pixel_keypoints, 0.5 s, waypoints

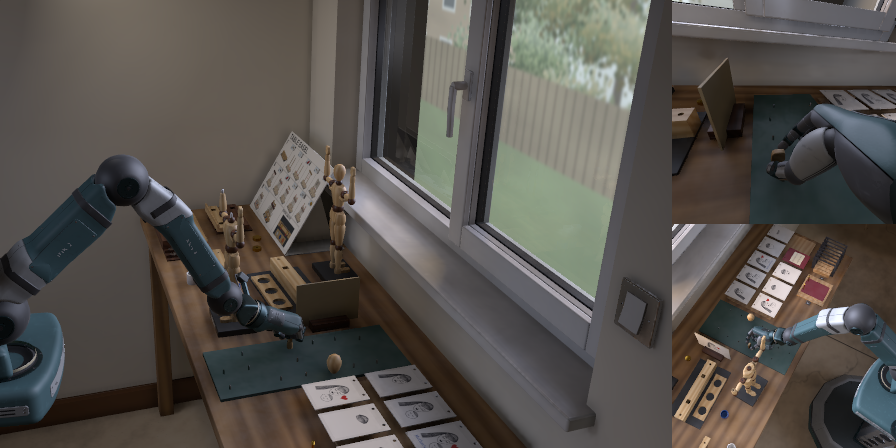R -110 266 1843, 8 53 85, 99 9 -15, 10, tips 15 29 125, 15 65 125, 7 43 74. Base. Camera 1004, 4 -92 -39

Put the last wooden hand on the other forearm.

R446633500449664499457666500t500508500i501493500m500500500 B500500500
